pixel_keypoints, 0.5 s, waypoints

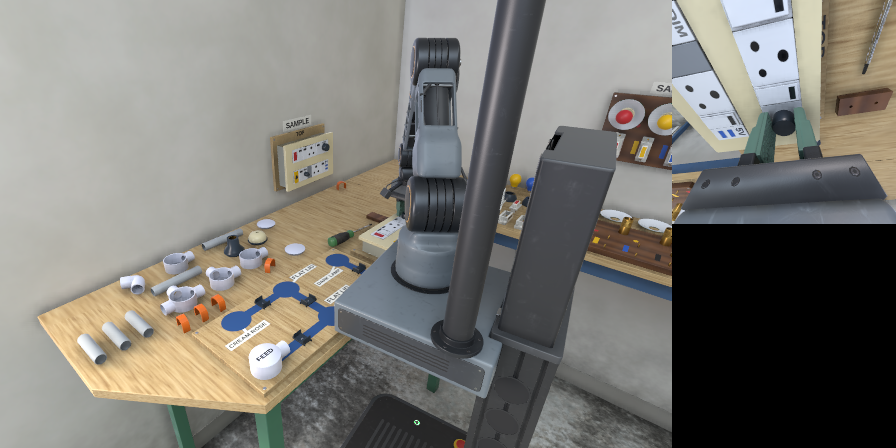R 222 -37 1241, 0 88 47, -77 -30 57, 26. Base. Camera 626, 0 -89 -46

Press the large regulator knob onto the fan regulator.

R571433505573488507563484502 B499500500
